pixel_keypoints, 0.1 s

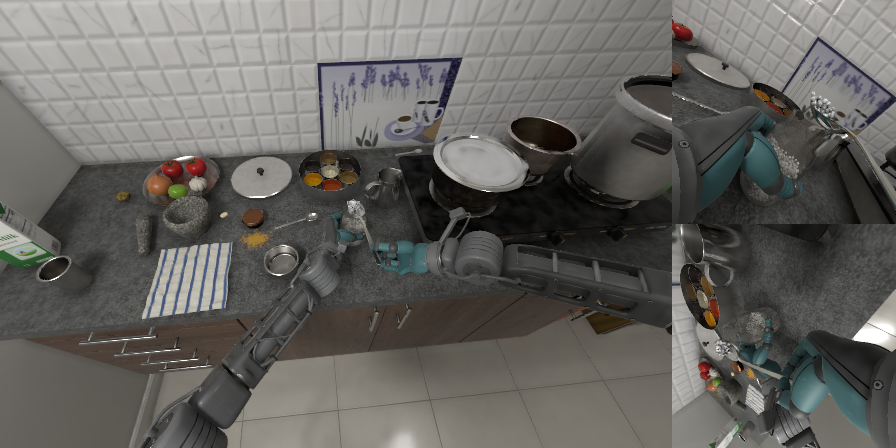R 72 56 602, -98 -14 12, 6 36 93, 0, tips 19 40 106, 19 52 108, 7 45 63, -10 43 55. L 57 0 754, 77 -17 62, 56 66 -51, 65, tips 16 -7 125, 20 -87 127, 4 -87 125, -13 -88 122. Base. Camera 656, 0 -61 -79

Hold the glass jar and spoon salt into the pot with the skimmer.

R584551509531536505531539505t502509495i502491494m500500500r499500500 L485511500526511505511486495t502463494i500512500m500518498r500505500 B500500500
